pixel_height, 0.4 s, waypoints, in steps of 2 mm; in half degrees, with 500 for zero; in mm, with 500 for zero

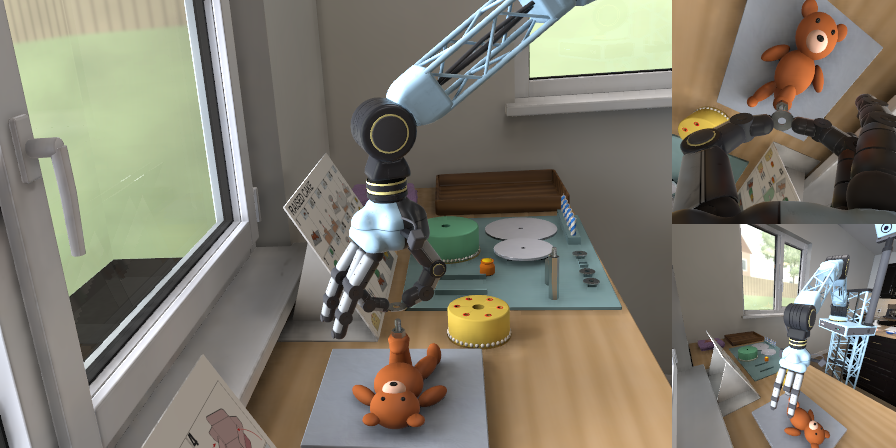R 51 468 1003, 0 100 0, -95 0 -30, 21, tips 0 -25 158, 30 101 174, 0 19 160, -30 100 173. Camera 1398, -3 31 95, 100 9 0

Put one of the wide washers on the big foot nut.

R395317454500500500485t500504499i500500500m500495498r500500500
